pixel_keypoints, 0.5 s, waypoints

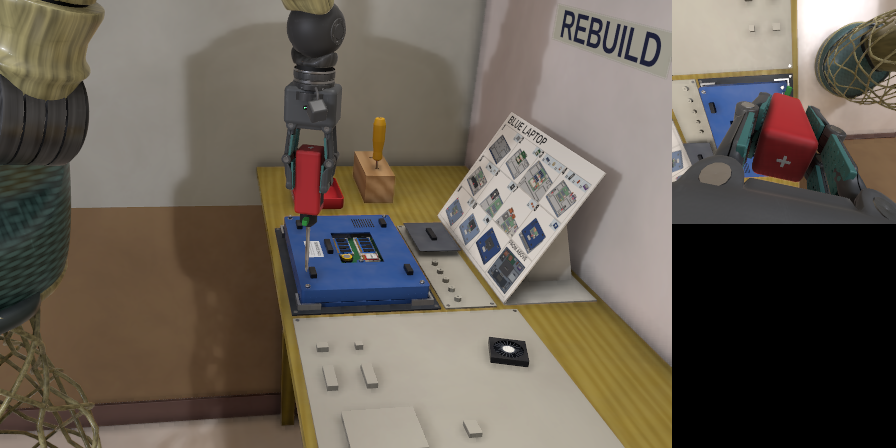R -42 -77 1093, -6 92 40, -98 -12 15, 41. Camera 607, 5 -91 -40

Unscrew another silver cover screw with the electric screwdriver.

R477346508490456508459451507
